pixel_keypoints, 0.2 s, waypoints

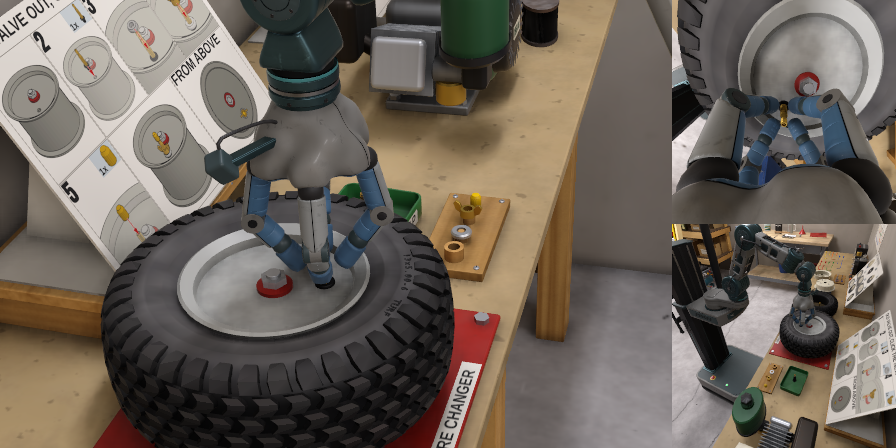R -14 26 1017, 7 84 54, 1 -54 84, 24, tips 0 -22 156, 21 0 156, 0 21 156, -21 0 156. Camera 734, -7 -84 -54

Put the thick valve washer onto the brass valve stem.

R473369500484567497485519503t500497501i504500501m500504501r495500500
